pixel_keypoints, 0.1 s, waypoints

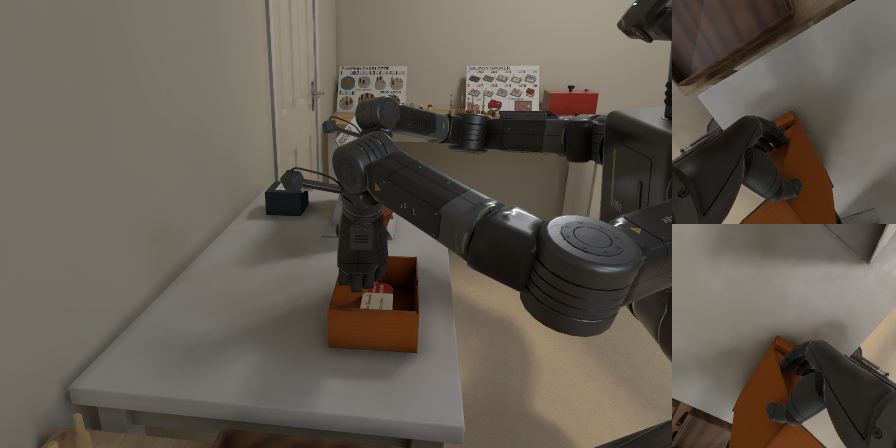R 42 -17 1078, -22 77 -60, 12 63 76, 57, tips 15 10 124, 21 83 125, 4 82 125, -12 84 121, -27 86 109. L 20 53 888, -3 17 98, -1 -98 17, 57, tips 16 -10 124, 21 -83 126, 4 -82 125, -12 -84 122, -28 -85 109. Base. Camera 1330, -1 -94 -35

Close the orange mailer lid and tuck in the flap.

R546436501533479502529512499t500500500i500500500m499500501r500500500 L542552509531526507523593508t500499501i500500500m499501501r500500500l500500500 B500500500
